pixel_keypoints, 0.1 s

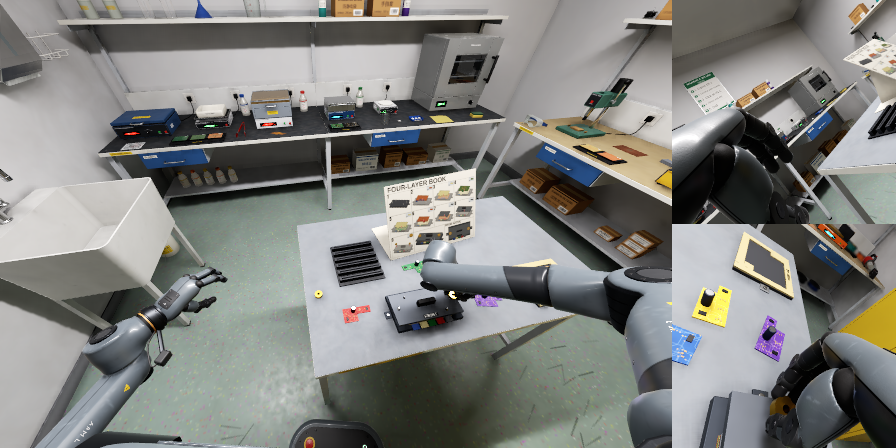R 389 230 746, 0 71 71, 98 16 -16, 16, tips 17 30 123, 25 61 124, 6 65 124, -14 42 56. L -342 186 637, 30 14 94, -35 93 -3, 46, tips 17 -15 123, 26 -78 125, 6 -78 125, -13 -40 67. Base. Head 3 45. Camera 751, 0 -71 -70

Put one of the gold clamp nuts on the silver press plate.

R630572503611600501618603505t504532486i499483493m500483492r500500500 L339606500374614500384577500t500500500i500500500m500500500r500499500 B500500500 E499500
